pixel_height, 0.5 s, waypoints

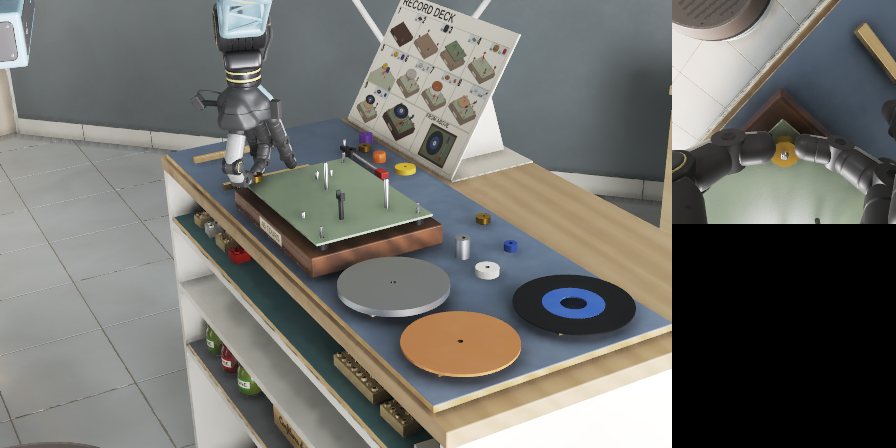R -177 722 1738, 0 100 0, 37 0 93, 14, tips 0 -19 156, 30 95 176, 0 18 160, -30 103 173. Base. Camera 795, -2 42 91, 100 4 0

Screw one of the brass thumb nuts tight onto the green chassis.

R251178074500500500486t500512494i500500500m500475485r500506497 B500500500
